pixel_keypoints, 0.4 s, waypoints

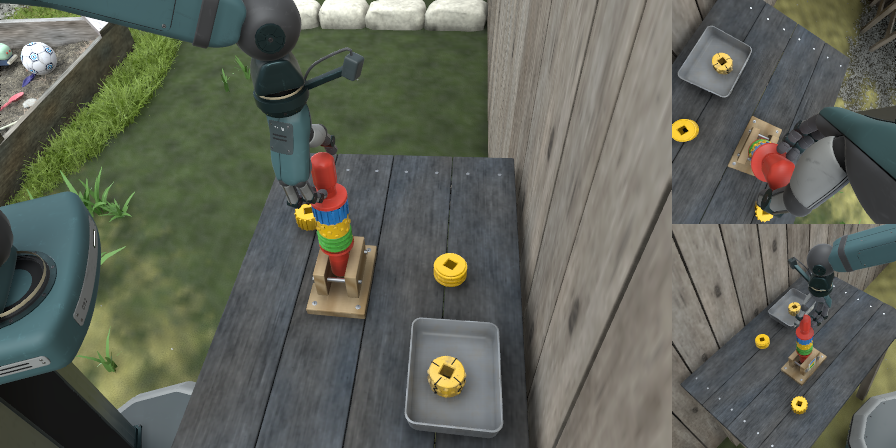R -18 -74 758, 38 14 92, -30 95 -2, 49, tips 15 14 124, 21 78 125, 4 78 125. Camera 1533, -12 -68 -72

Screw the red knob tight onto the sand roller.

R503379490478385504499454497t500501500i500501500m500500500
